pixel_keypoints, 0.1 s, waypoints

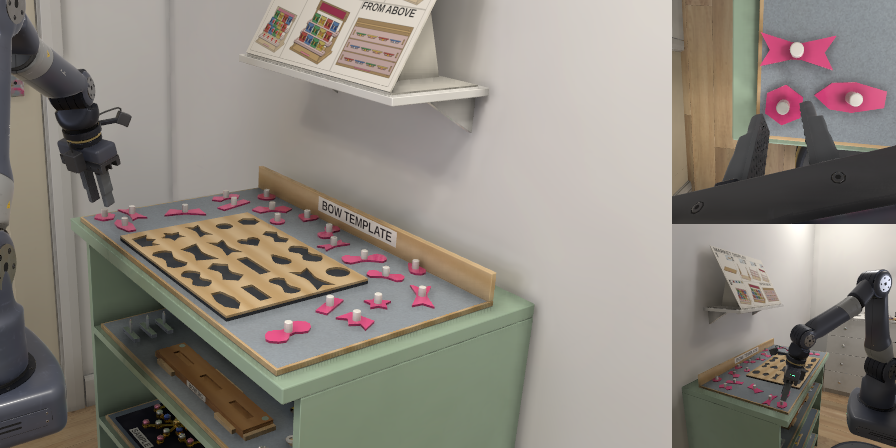R -454 -52 1597, 9 84 53, 84 23 -50, 31. Base. Camera 568, 5 -94 -34

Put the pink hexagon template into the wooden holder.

R250379501257457501275465501 B501501500
